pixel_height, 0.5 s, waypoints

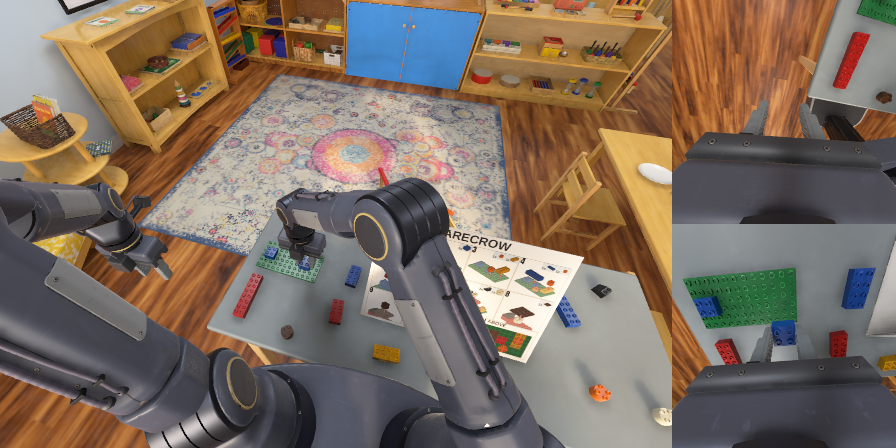R -83 682 409, 0 100 0, 95 0 -31, 31. L -413 582 322, -1 100 0, 98 1 -18, 45. Base. Camera 768, 0 78 62, 100 0 0

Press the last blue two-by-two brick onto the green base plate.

R288253047501501500486 L155271186 B500500500
